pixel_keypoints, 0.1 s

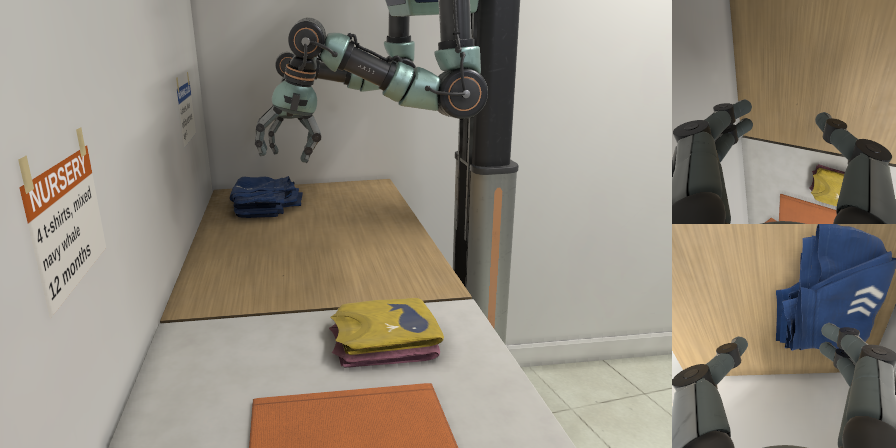R -128 -225 1680, 3 94 34, -99 7 -9, 82, tips 0 -50 145, 12 49 147, -12 49 147. L -108 -153 1198, -23 87 43, 97 18 15, 71, tips 0 45 146, 12 -43 146, -12 -44 147. Base. Camera 518, -4 -94 -33

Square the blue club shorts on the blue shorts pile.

R464318496486378496447382496t500490500i500510500m500510500 L459308500470398500424384500t500500500i500500500 B500500500
